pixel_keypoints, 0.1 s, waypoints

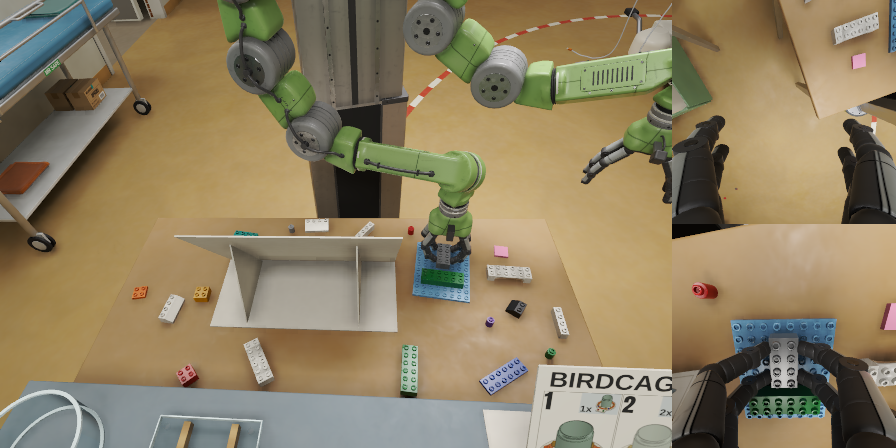R 260 70 968, 7 68 73, 98 10 -18, 25, tips 19 -20 146, 18 21 146, -18 20 146, -18 -21 146. L 611 -87 844, 7 68 73, -88 -30 36, 126, tips 18 74 147, 18 -74 147, -18 -74 147, -18 74 147. Base. Camera 802, -7 -68 -73

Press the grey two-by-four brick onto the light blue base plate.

R613490500599541498613542501t500523490i500468484m500469485r500532485 L817365500749424500828451500 B500500500
